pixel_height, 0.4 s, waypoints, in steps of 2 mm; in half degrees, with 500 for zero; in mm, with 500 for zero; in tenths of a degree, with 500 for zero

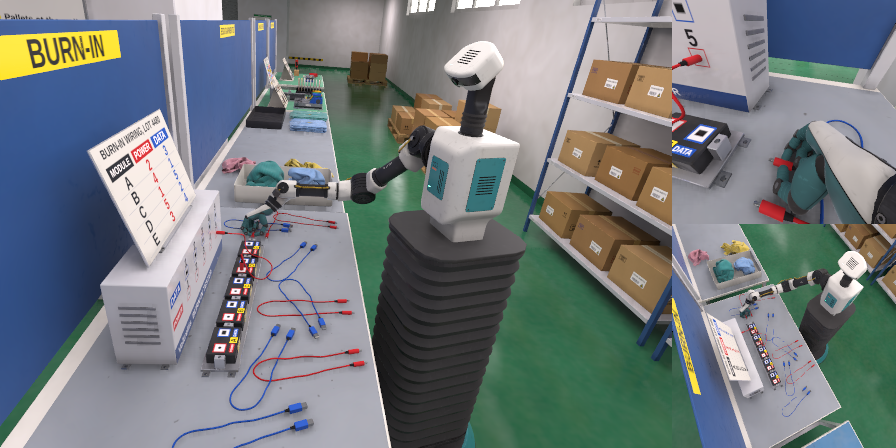R -267 773 1390, -2 84 -54, -100 -1 2, 0, tips 18 35 106, 19 56 108, 6 44 69, -10 40 62, -21 40 56. Base. Camera 1619, 3 44 90, 100 -8 0

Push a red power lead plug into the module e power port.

R252238421499500499501t502518490i503484489m500500496r500501496l500501498 B500500500
